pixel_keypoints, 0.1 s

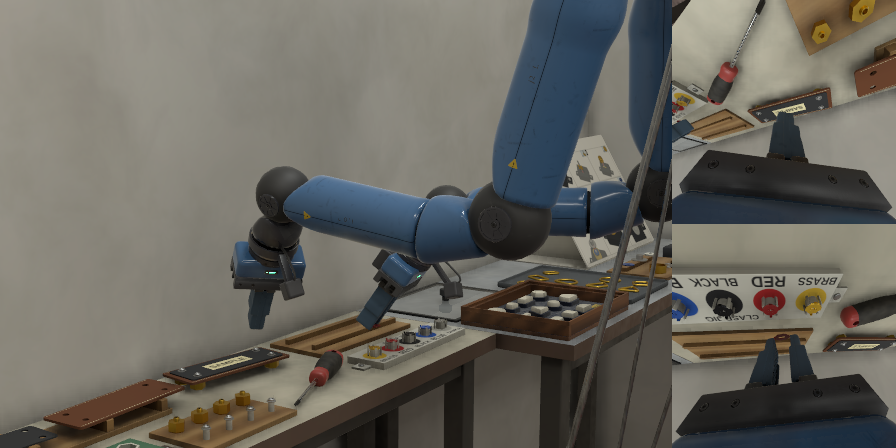R 56 151 1819, -52 78 35, -39 15 -91, 20. L -115 134 1618, -21 78 59, -96 -5 -26, 0. Base. Camera 504, -1 -99 -16

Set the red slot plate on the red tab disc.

R580559495547638498537644501 L434543500411637500428637501 B500500500
